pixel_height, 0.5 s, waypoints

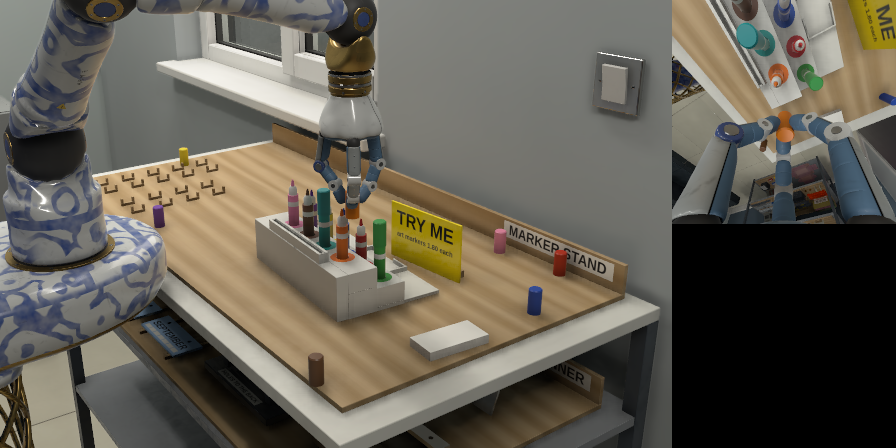R 15 413 1153, 0 100 -1, 90 0 -43, 13, tips 0 -13 146, 14 8 146, -13 7 146. Base. Camera 612, -1 37 93, 100 2 0

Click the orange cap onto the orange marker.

R341181205501500501487t500517491i477487484m524489485 B500500500
